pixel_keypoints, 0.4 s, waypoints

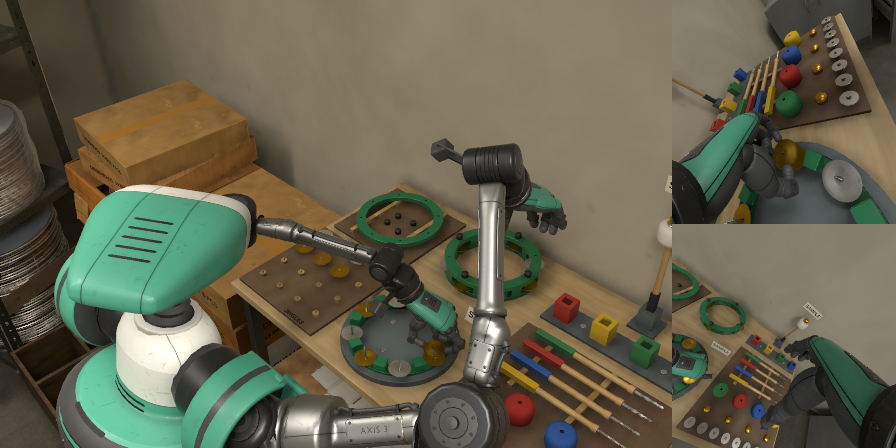R 283 24 1089, 6 80 60, 73 -45 52, 96, tips 15 -12 123, 21 106 124, 4 106 125, -13 107 122, -28 104 102. L 201 256 1409, 7 79 60, -92 -18 34, 24, tips 16 -19 107, 17 -73 108, 6 -44 68, -10 -41 61, -22 -40 55. Base. Camera 1107, -6 -80 -60

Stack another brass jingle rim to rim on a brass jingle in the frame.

R686426500 L597634510588693508606700510t500498499i500503499m500500501r500500500l500500500
